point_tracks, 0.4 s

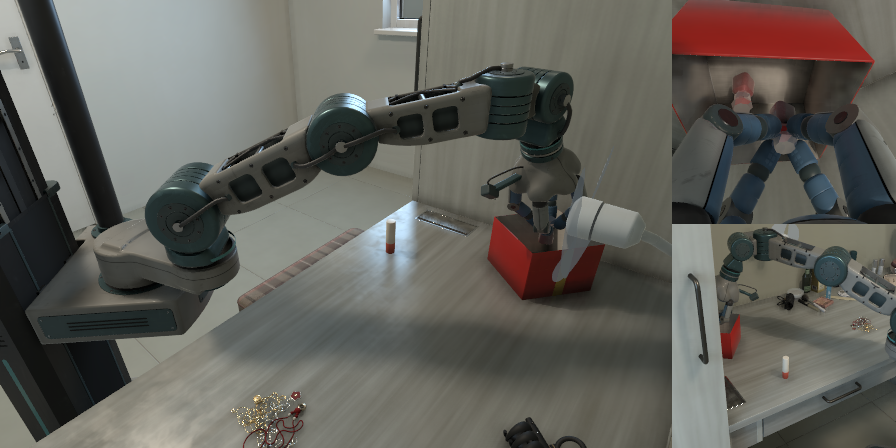R 382 -6 764, 38 67 63, 43 -74 53, 15, tips 0 -17 157, 17 0 157, 0 17 157, -17 0 157. Camera 493, -4 -87 -49
0: (542.6, 169.1, 0.688)
1: (545.6, 226.7, 0.755)
2: (548.9, 212.4, 0.773)
3: (0.000, -0.017, 0.157)
4: (0.017, 0.000, 0.157)
5: (0.000, 0.017, 0.157)
6: (-0.017, 0.000, 0.157)

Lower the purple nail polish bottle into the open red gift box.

0: (540.2, 199.0, 0.716)
1: (544.0, 249.0, 0.786)
2: (545.9, 240.6, 0.797)
3: (0.000, -0.009, 0.153)
4: (0.008, 0.000, 0.153)
5: (0.001, 0.006, 0.151)
6: (-0.005, 0.000, 0.152)
